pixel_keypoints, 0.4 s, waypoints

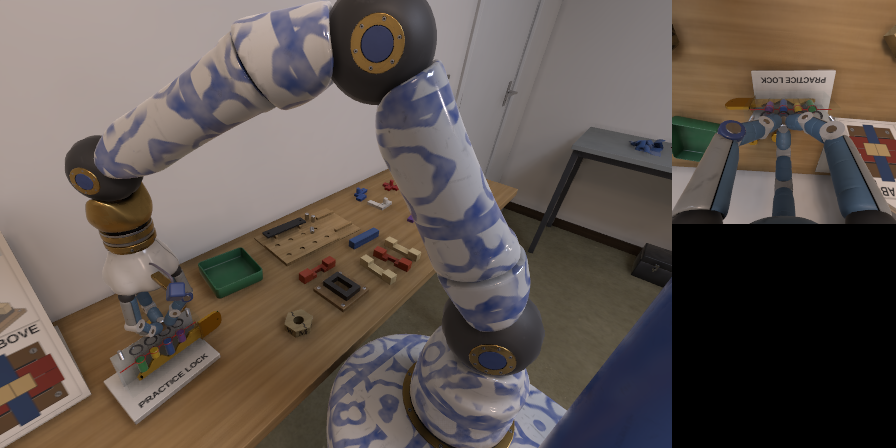R -272 148 516, -4 84 54, -92 17 -34, 7, tips 0 -12 146, 10 5 146, -11 6 146. Base. Camera 529, 5 -84 -54

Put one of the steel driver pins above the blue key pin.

R305562515333647511319652516t500506497i493497497m509494495 B500500500
